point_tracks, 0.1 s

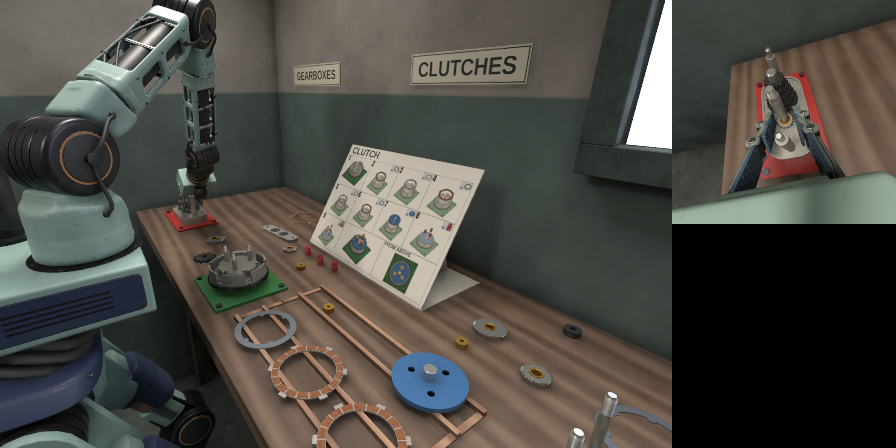R -476 -61 1189, -43 44 79, 80 -21 56, 31. Base. Camera 417, 0 -94 -35
0: (194.0, 185.4, 1.094)
1: (181.2, 205.9, 1.175)
2: (197.3, 203.0, 1.203)
base: (0.000, 0.000, 0.000)

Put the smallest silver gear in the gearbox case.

0: (194.0, 185.4, 1.094)
1: (179.6, 206.2, 1.171)
2: (198.8, 202.8, 1.206)
